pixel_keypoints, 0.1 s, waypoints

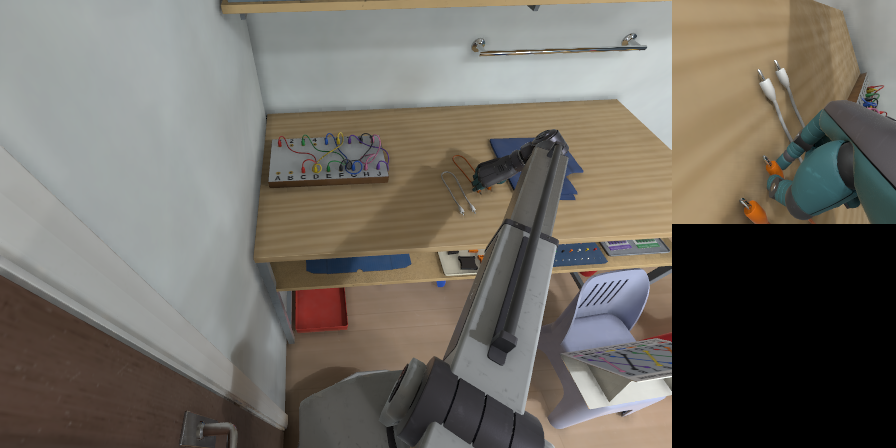R 471 -119 1040, -6 24 97, -95 28 -12, 0, tips 15 40 121, 16 63 122, 7 34 80, -8 29 68, -16 31 60. Base. Head -5 53. Camera 1606, 0 -60 -80

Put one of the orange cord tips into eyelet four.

R661423500644443500639446500t501507498i501496499m500499498r500500497l500500499 B500500500 E497500
